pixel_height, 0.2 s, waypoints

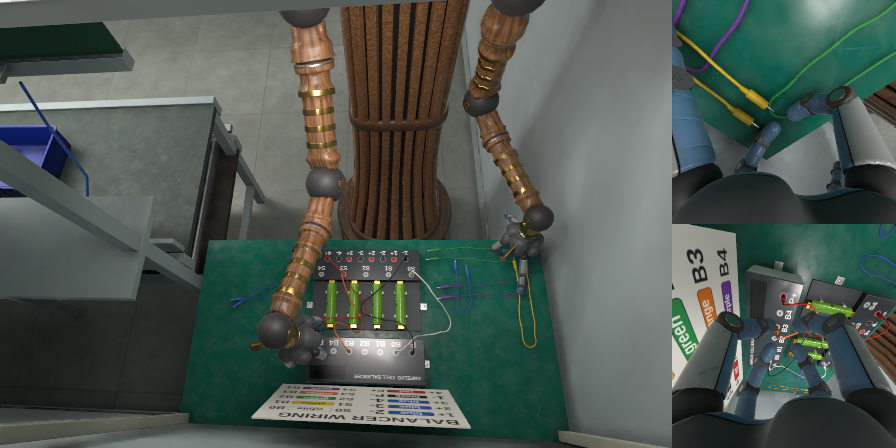R -199 1213 150, 12 99 2, 57 -8 82, 40, tips 0 -30 179, 30 0 179, 0 30 179, -30 0 179. L 486 1465 487, 0 100 -5, -100 0 2, 21, tips 0 19 161, 146 0 158, 0 -21 164, -146 0 157. Base. Camera 1466, -9 92 39, 99 10 0

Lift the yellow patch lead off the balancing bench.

R309343252500500500499t500501500i500500500m500500500r501500501 L512257000500500500501t500501502i500500500m500501499r500500500 B500500500
